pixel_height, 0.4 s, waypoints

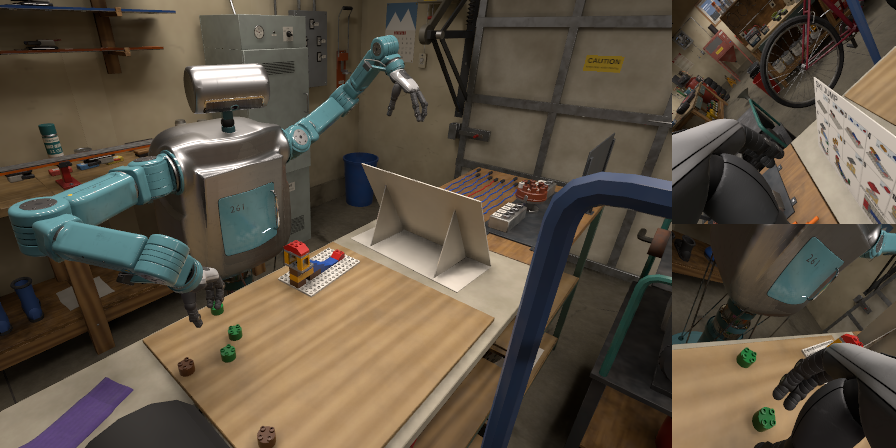R -269 534 648, 0 100 1, 24 -1 97, 44, tips 15 17 124, 24 76 125, 7 76 126. L 221 250 1276, 0 100 0, -73 0 68, 96, tips 15 12 123, 21 -106 124, 4 -106 125. Base. Camera 657, 0 45 89, 100 -1 0

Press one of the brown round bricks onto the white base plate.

R181340094499482500501t500499500i500500500m500500500 L403114407 B500500500
